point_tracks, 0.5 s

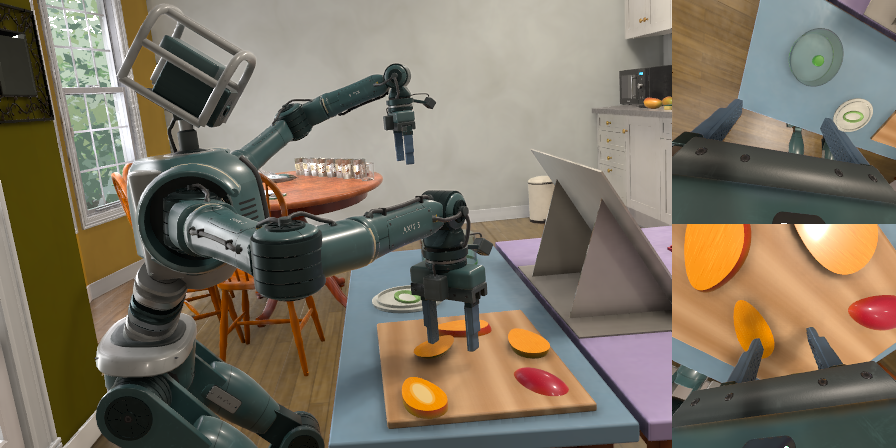R 186 183 972, 11 98 18, 74 4 -67, 62. L 179 -172 1585, 11 98 19, 9 18 -98, 110. Base. Camera 1199, -11 -97 -19
0: (445.4, 265.0, 0.950)
1: (429.8, 333.5, 0.999)
2: (474.4, 341.9, 0.945)
10: (399.7, 110.3, 1.562)
11: (409.3, 158.9, 1.521)
12: (399.1, 155.2, 1.649)
base: (0.000, 0.000, 0.000)

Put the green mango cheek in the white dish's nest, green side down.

0: (427.3, 261.7, 0.983)
1: (412.3, 327.7, 1.033)
2: (454.8, 335.8, 0.980)
10: (399.7, 110.3, 1.562)
11: (409.3, 158.8, 1.521)
12: (399.1, 155.2, 1.649)
